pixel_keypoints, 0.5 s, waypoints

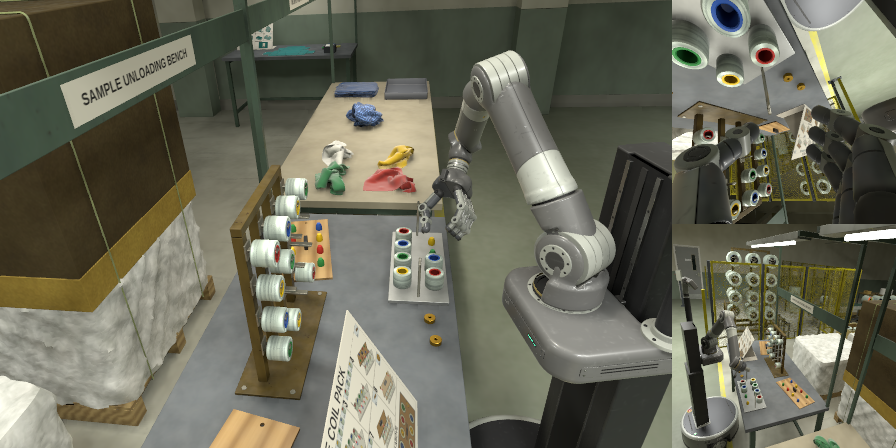R 295 9 1331, -31 92 -25, 74 7 -67, 67, tips 0 -46 176, 30 44 178, 0 44 178, -30 44 178. Base. Camera 902, -5 -87 -50

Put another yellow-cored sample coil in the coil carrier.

R605477446575530433593512409t500499500i500500500m500500500r500500500 B500500500
